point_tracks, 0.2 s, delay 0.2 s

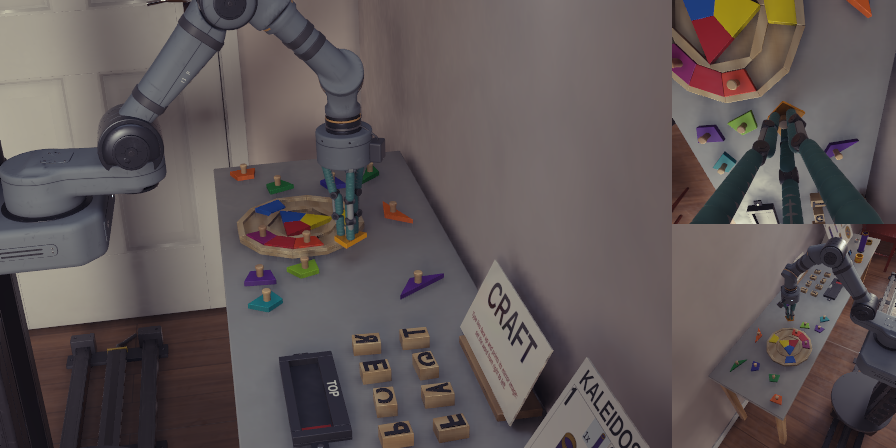R 23 10 1791, 5 89 45, 74 -33 59, 14. Base. Camera 872, -4 -89 -44
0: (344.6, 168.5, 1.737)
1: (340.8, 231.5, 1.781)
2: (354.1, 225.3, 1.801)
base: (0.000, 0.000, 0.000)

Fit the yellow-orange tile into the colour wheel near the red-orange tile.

0: (340.4, 144.9, 1.820)
1: (340.6, 204.9, 1.866)
2: (345.4, 200.8, 1.882)
